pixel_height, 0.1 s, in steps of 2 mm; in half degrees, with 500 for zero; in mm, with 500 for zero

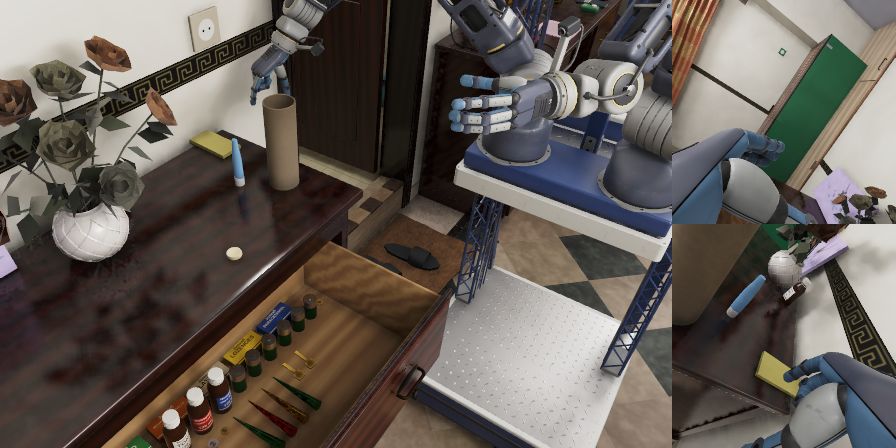R -155 637 1228, 0 100 0, -86 0 -51, 51, tips 13 -4 104, 13 83 105, 5 37 62, -8 34 55. L 172 353 689, -96 5 28, 28 8 96, 81, tips 13 10 103, 18 -89 104, 3 -89 105, -11 -90 102. Camera 1697, 0 64 76, 100 0 0

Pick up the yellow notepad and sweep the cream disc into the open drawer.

R257102523511489507501t500500500i500500500m500500500r500500500 L463093672500500500500
